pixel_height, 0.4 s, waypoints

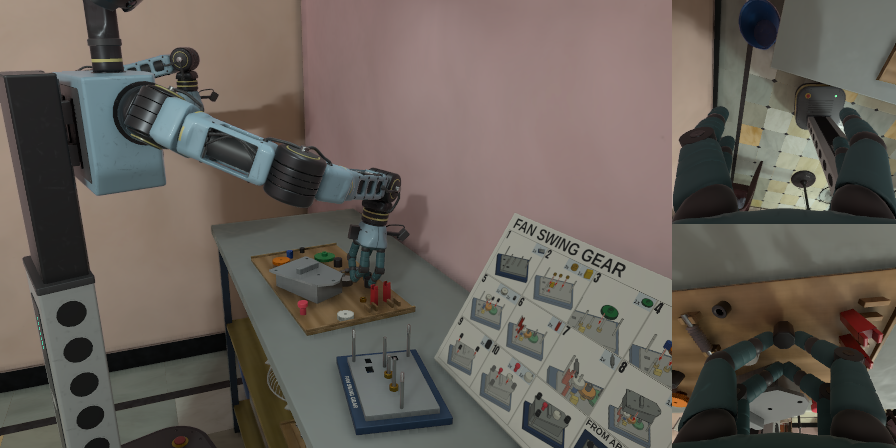R 52 514 1163, -20 98 -7, 31 0 -95, 16, tips 19 -16 130, 19 16 131, -19 4 127, -19 -7 127. L -430 258 1629, 0 100 0, 57 0 -82, 112, tips 19 66 131, 19 -66 131, -19 -66 131, -19 66 131. Base. Camera 555, 0 31 95, 100 1 0

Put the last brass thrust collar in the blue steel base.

R361278034500499500485t500515494i500476489m500487493r500513493 L191136297 B500500500
